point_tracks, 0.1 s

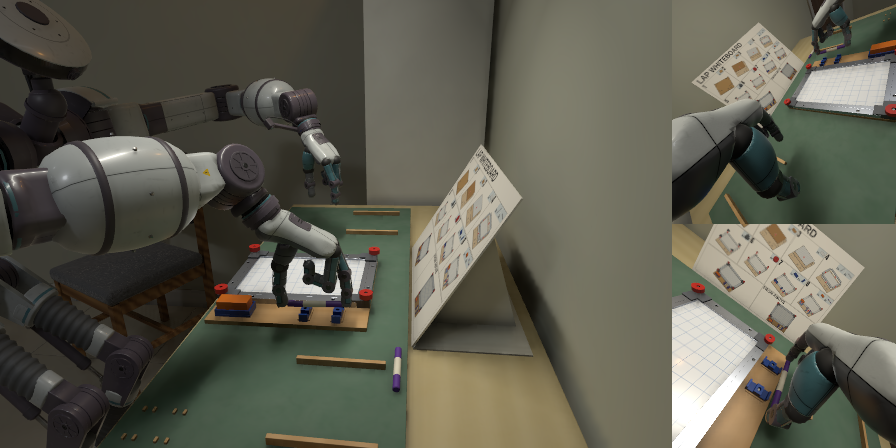R -39 127 788, 3 94 35, 100 -1 -7, 62, tips 21 4 153, 22 115 155, 9 56 79. L -34 -78 1200, 3 94 34, -66 -23 71, 49, tips 21 -11 153, 22 -106 155, 9 -54 92. Base. Camera 1242, -4 -94 -34
0: (308.9, 232.2, 0.745)
1: (289.2, 296.2, 0.790)
2: (335.9, 296.4, 0.785)
3: (0.021, 0.004, 0.153)
4: (0.022, 0.115, 0.155)
5: (0.009, 0.056, 0.079)
10: (320.1, 148.2, 1.159)
11: (314.0, 191.0, 1.224)
12: (330.6, 195.9, 1.175)
13: (0.021, -0.011, 0.153)
14: (0.022, -0.106, 0.155)
15: (0.009, -0.054, 0.092)
base: (0.000, 0.000, 0.000)

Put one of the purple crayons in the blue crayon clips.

0: (314.1, 234.3, 0.759)
1: (299.3, 296.8, 0.805)
2: (336.4, 298.3, 0.796)
3: (0.022, 0.013, 0.154)
4: (0.022, 0.107, 0.156)
10: (319.8, 148.1, 1.159)
11: (313.8, 190.9, 1.224)
12: (330.4, 195.7, 1.175)
13: (0.022, -0.011, 0.153)
14: (0.021, -0.106, 0.155)
